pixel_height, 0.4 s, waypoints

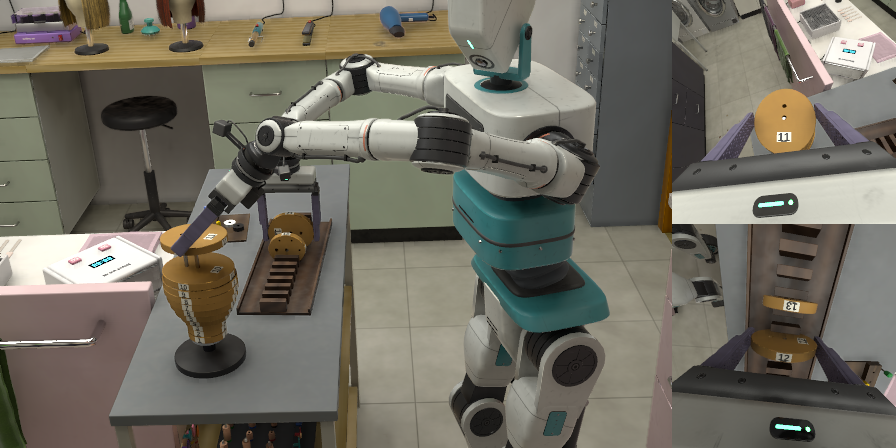R -157 946 1848, 0 100 0, -99 0 11, 108. L -300 722 1434, -67 73 12, 23 5 97, 111. Base. Camera 994, -2 45 89, 100 6 0

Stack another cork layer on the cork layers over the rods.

R289218089500500500488 L194244248503500501487 B500500500
